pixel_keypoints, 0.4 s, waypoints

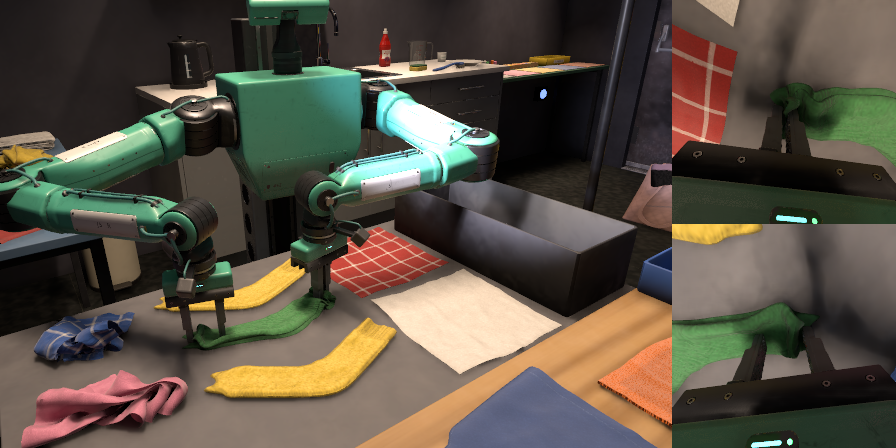R -229 189 878, 2 91 41, -96 14 -26, 43. L -29 136 988, 1 92 40, -68 30 -67, 6. Base. Camera 534, -2 -92 -40

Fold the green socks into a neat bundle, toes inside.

R361572502378658497362662507 L483519500481603502488597498 B500500500
